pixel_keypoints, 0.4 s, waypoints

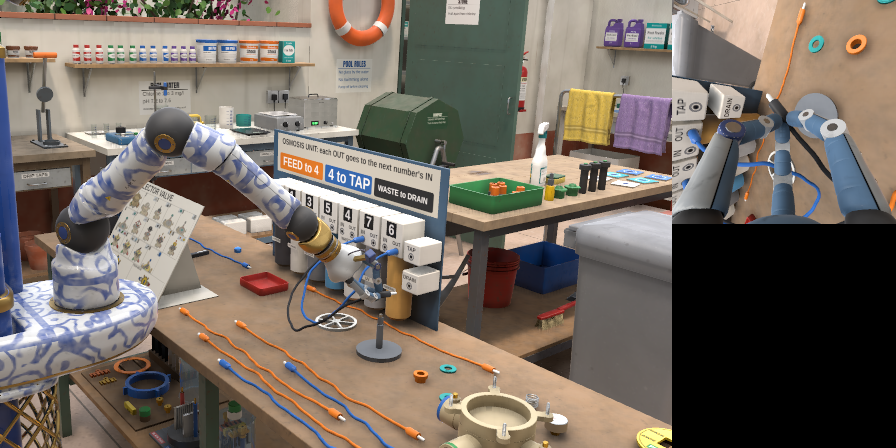R 86 153 1657, 64 61 46, -65 75 -9, 4, tips 0 -11 145, 13 5 147, -5 1 147. Base. Camera 741, 4 -96 -26

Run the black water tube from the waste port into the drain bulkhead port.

R520550532547588543543596542t500503499i491498497m509497495 B500500500
